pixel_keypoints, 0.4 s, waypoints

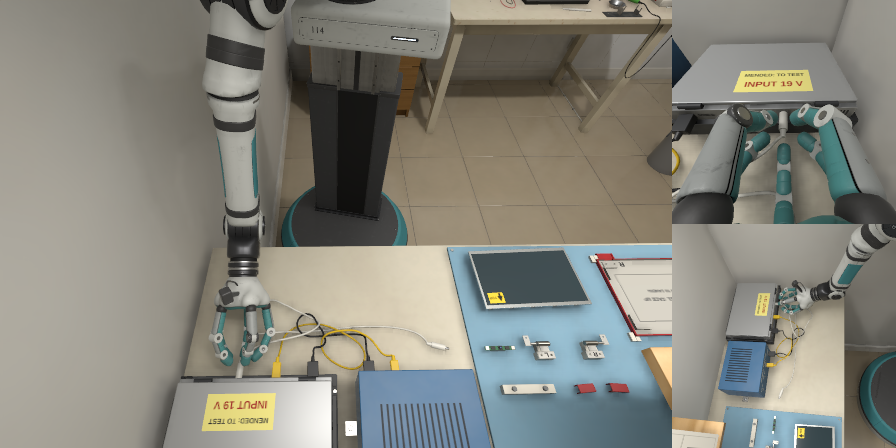R -184 251 635, 1 99 -15, -58 12 80, 35, tips 0 -26 147, 25 -8 147, 15 21 147, -15 21 147, -25 -8 147. Base. Camera 1525, 0 -57 -82

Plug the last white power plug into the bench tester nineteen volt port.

R404562495406659498397654491t500501500i498501500m499499500r501498500l502501500 B500500500
